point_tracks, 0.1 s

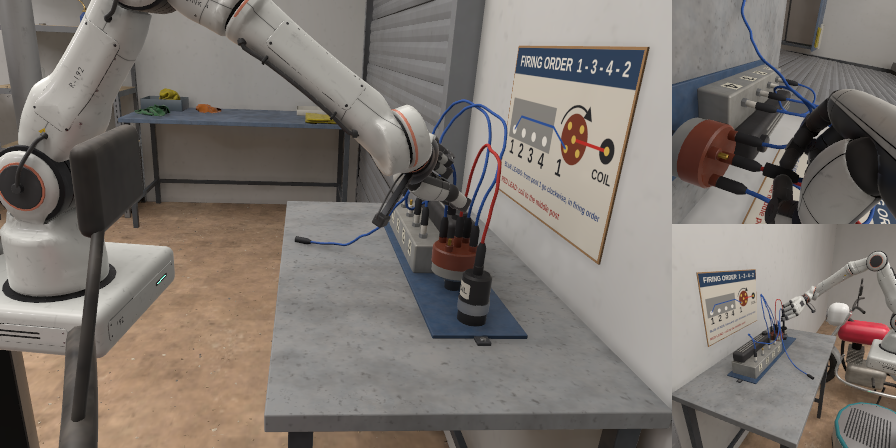R 230 -41 976, 79 40 47, -37 -32 88, 0, tips 25 51 153, 26 81 156, 9 64 89, -14 61 79, -31 59 72. Base. Camera 474, 4 -94 -33
0: (410.8, 173.5, 0.920)
1: (459.0, 203.1, 0.968)
2: (453.0, 200.1, 0.985)
3: (0.025, 0.051, 0.153)
4: (0.026, 0.081, 0.156)
5: (0.009, 0.064, 0.089)
6: (-0.014, 0.061, 0.079)
7: (-0.031, 0.059, 0.072)
base: (0.000, 0.000, 0.000)

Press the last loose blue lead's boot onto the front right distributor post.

0: (412.9, 176.8, 0.926)
1: (460.8, 205.4, 0.975)
2: (454.8, 202.3, 0.992)
3: (0.029, 0.069, 0.145)
4: (0.029, 0.063, 0.146)
5: (0.009, 0.064, 0.088)
6: (-0.015, 0.061, 0.079)
7: (-0.030, 0.059, 0.072)
